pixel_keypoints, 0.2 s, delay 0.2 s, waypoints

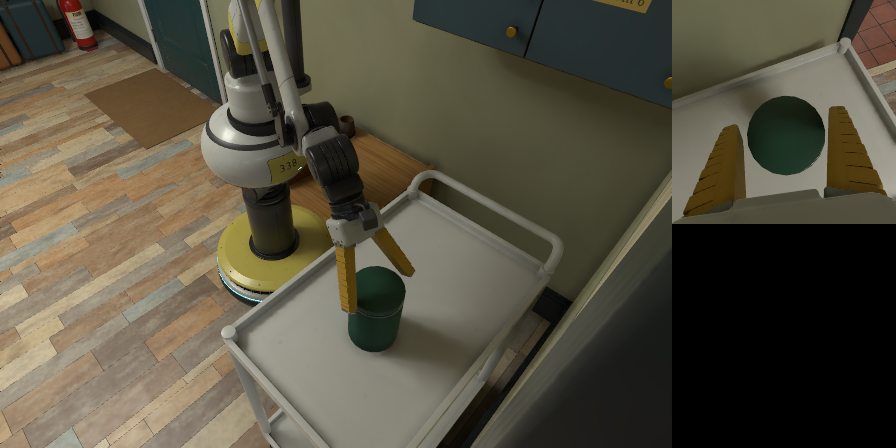R 82 127 774, 34 90 28, -81 43 -40, 111. Camera 1510, -1 -69 -73

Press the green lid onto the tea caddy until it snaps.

R523505482570568484515620482
